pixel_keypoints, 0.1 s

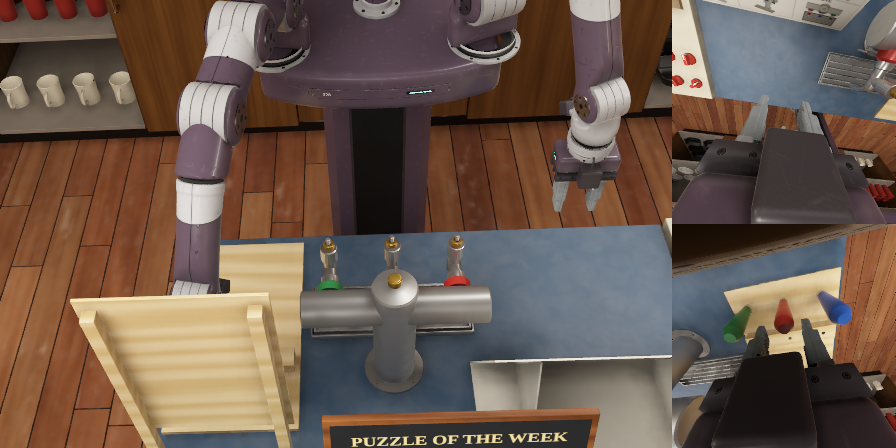R -199 253 1357, 5 63 77, -100 3 3, 48. L 398 -39 1326, 5 64 77, -100 2 5, 44. Base. Camera 1326, -5 -64 -76

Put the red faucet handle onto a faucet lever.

R373673511405726511366727511 L749388500 B500500500
